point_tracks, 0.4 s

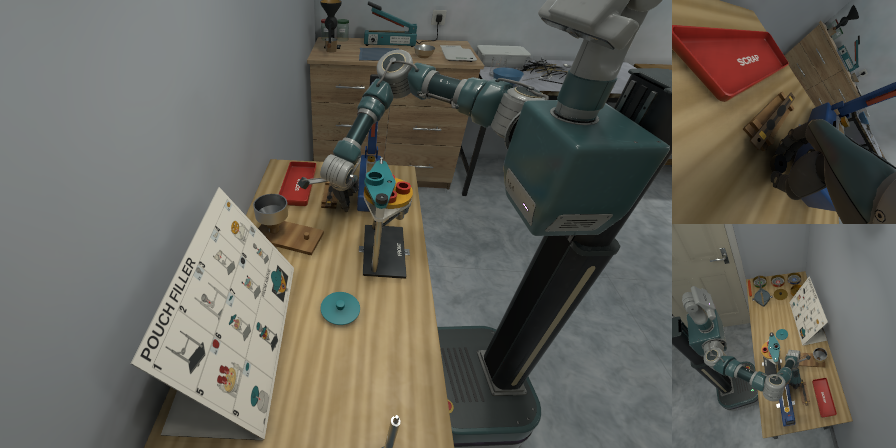R 30 -63 1165, 23 73 64, -4 -65 76, 21, tips 15 28 124, 24 65 125, 7 64 125, -10 41 62, -21 39 56. Base. Camera 734, 0 -76 -65
0: (335.7, 172.8, 1.088)
1: (344.8, 207.4, 1.150)
2: (344.0, 199.5, 1.181)
3: (0.015, 0.028, 0.124)
4: (0.024, 0.065, 0.125)
5: (0.007, 0.064, 0.125)
6: (-0.010, 0.041, 0.062)
7: (-0.021, 0.039, 0.056)
base: (0.000, 0.000, 0.000)

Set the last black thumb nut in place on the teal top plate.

0: (335.8, 148.1, 1.033)
1: (345.2, 184.4, 1.101)
2: (344.7, 179.6, 1.120)
3: (0.015, 0.040, 0.121)
4: (0.023, 0.060, 0.124)
5: (0.006, 0.056, 0.123)
6: (-0.010, 0.042, 0.057)
7: (-0.021, 0.040, 0.053)
